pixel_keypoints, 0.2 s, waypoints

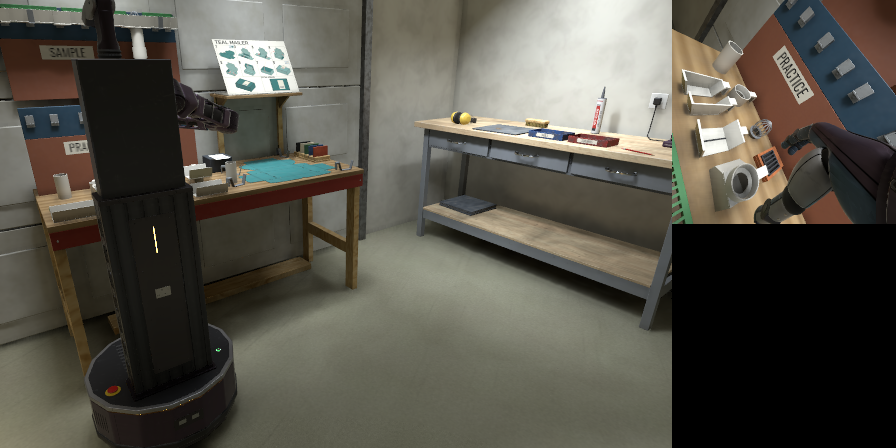R -789 -306 1894, -4 84 55, -89 -28 36, 72, tips 13 -3 105, 20 82 105, 6 81 105, -8 33 55, -18 32 50. Base. Camera 1301, 1 -93 -36

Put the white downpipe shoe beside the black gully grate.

R313362508327401513312399506t500500500i500499500m500500500r500500500l500500500 B500500500
